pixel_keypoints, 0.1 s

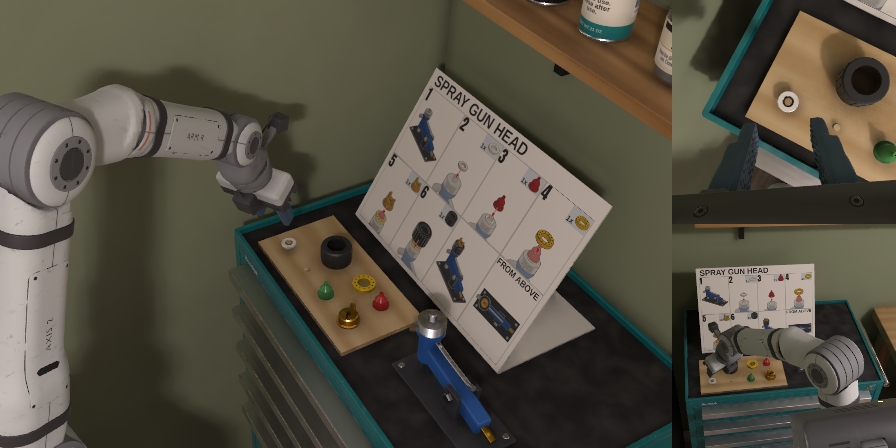R -101 -19 1367, 20 45 87, 88 31 -36, 40. Camera 980, 1 -76 -65

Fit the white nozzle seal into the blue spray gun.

R418426503
